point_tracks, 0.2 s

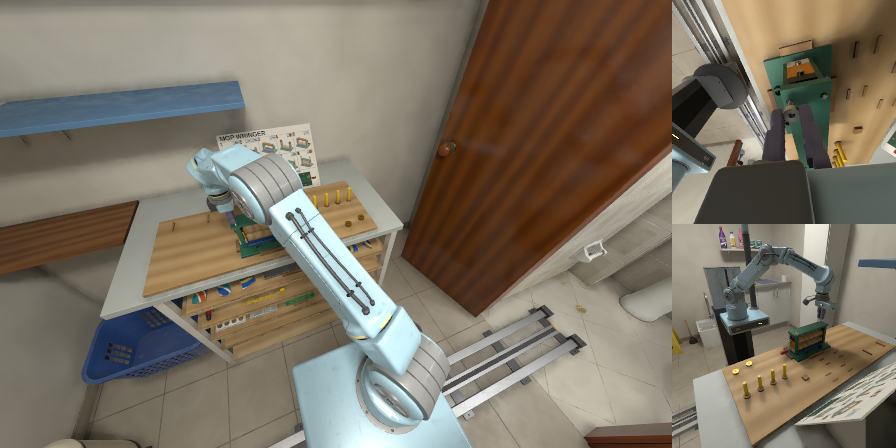R -342 -15 738, 0 70 71, -36 -67 65, 16. Base. Camera 1545, 0 -70 -72
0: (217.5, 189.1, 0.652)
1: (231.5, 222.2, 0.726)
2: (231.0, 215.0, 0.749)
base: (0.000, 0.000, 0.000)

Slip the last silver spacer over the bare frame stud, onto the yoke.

0: (218.4, 191.0, 0.657)
1: (232.1, 222.1, 0.736)
2: (231.8, 218.0, 0.749)
